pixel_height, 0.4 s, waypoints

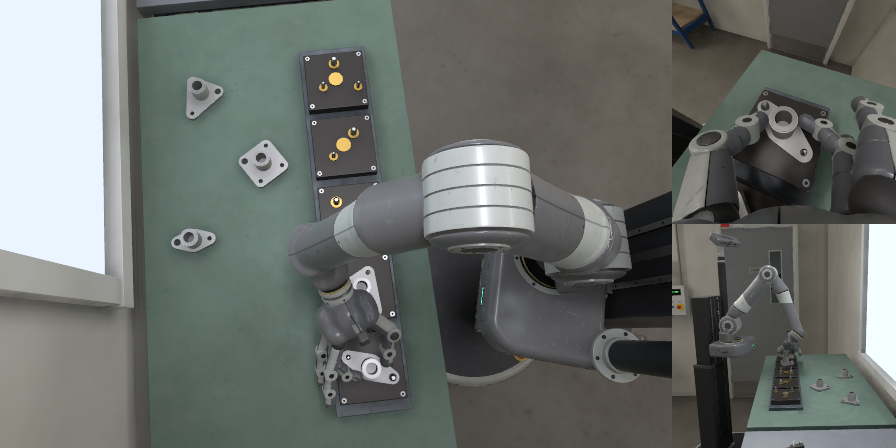R 70 1007 -65, 34 60 -72, -90 0 -43, 40, tips 0 -33 176, 30 96 176, 0 30 178, -30 96 176. Camera 1095, 1 98 21, 100 -1 0

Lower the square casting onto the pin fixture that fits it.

R369364088499498500543t500479500i500524485m500522500r500525484
